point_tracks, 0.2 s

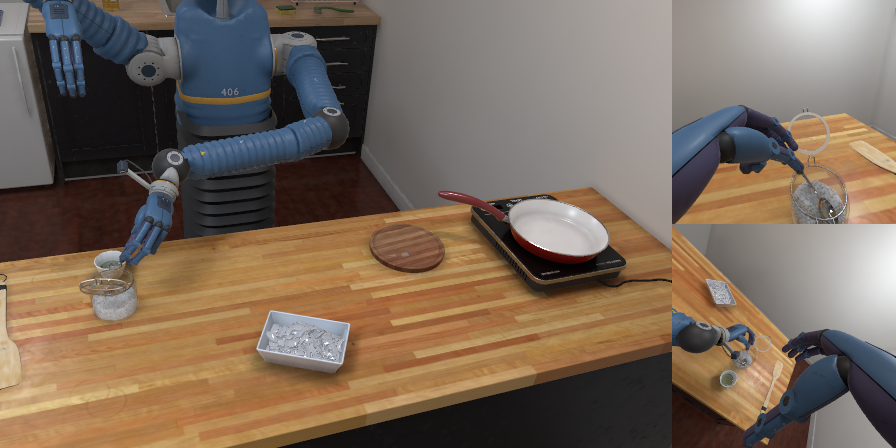R -549 -311 1309, -8 82 57, 33 56 -76, 116, tips 15 -27 139, 23 111 142, 6 111 142, -11 112 137. L -450 69 1327, -52 86 -5, -51 -26 82, 15, tips 15 -26 144, 24 -56 143, 6 -56 142, -9 -31 70. Camera 1893, 8 -82 -57
0: (66.5, 19.6, 1.241)
1: (75.9, 64.9, 1.361)
2: (76.3, 89.2, 1.257)
3: (0.015, -0.027, 0.139)
4: (0.023, 0.111, 0.142)
5: (0.006, 0.111, 0.142)
6: (-0.011, 0.112, 0.137)
10: (155.5, 207.3, 1.333)
11: (124.0, 252.5, 1.341)
12: (127.8, 257.4, 1.313)
13: (0.015, -0.026, 0.144)
14: (0.024, -0.056, 0.143)
15: (0.006, -0.056, 0.142)
16: (-0.009, -0.031, 0.070)

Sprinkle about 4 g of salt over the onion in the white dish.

0: (66.4, 19.4, 1.241)
1: (75.7, 64.7, 1.361)
2: (76.1, 89.0, 1.257)
10: (166.1, 212.7, 1.350)
11: (125.6, 252.2, 1.339)
12: (133.3, 259.1, 1.317)
15: (0.006, -0.057, 0.142)
